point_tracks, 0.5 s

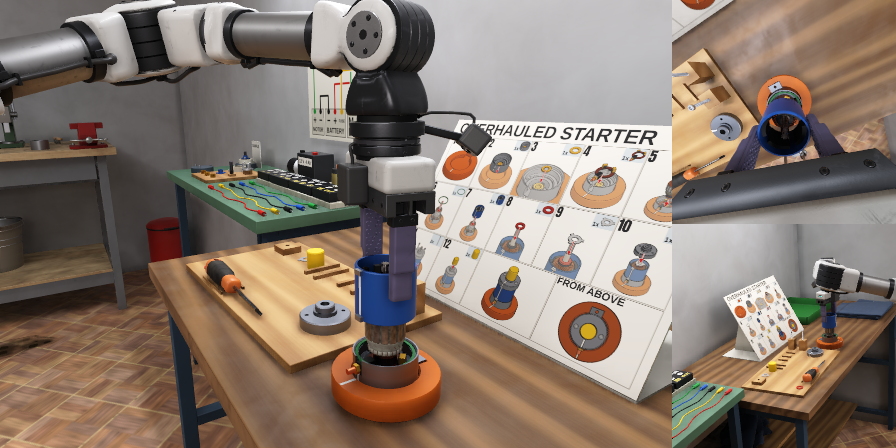R 50 51 468, 2 97 25, 29 23 -93, 62. Camera 298, -2 -97 -25
0: (385.5, 154.0, 0.438)
1: (369.9, 261.2, 0.506)
2: (401.4, 288.5, 0.430)

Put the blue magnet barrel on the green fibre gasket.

0: (384.7, 167.5, 0.441)
1: (370.8, 273.8, 0.505)
2: (398.6, 299.6, 0.437)
